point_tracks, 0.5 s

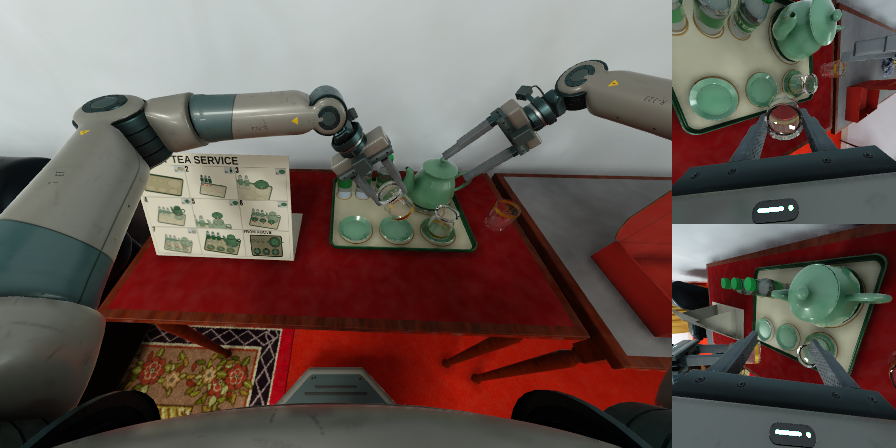R 340 -162 621, -62 46 63, 78 45 44, 96. L 138 -77 574, 60 52 61, 80 -39 -46, 59. Base. Head 0 50. Camera 590, 0 -64 -77
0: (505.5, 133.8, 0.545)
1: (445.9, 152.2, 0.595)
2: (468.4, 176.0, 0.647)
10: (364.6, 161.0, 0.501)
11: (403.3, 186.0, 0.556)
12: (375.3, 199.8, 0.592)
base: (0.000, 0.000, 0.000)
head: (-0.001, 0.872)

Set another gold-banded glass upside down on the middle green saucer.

0: (543.7, 143.2, 0.545)
1: (487.9, 178.0, 0.629)
2: (524.4, 183.9, 0.643)
10: (410.3, 166.7, 0.546)
11: (415.2, 201.0, 0.636)
12: (390.6, 202.4, 0.640)
